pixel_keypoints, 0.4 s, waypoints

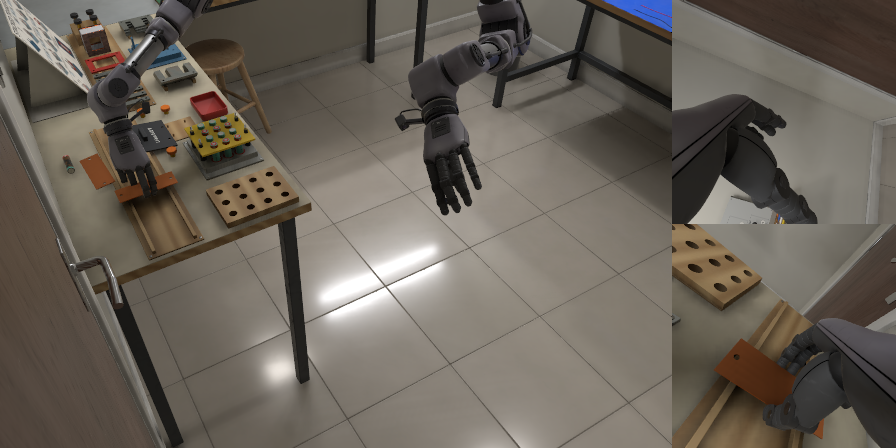R -461 -94 1487, 3 73 68, 50 58 -65, 46, tips 15 16 124, 23 76 125, 5 76 125, -12 41 58, -27 39 53. L 207 -48 1062, 40 90 17, 33 -32 89, 96, tips 15 12 123, 26 -105 124, 5 -106 125, -16 -106 122, -40 -102 103. Base. Camera 1778, -2 -73 -69

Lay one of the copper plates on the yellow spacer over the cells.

R298365490308418488314436494t501512498i499493499m500494498r500501498l500501498 L591363500622444500612472500 B500500500
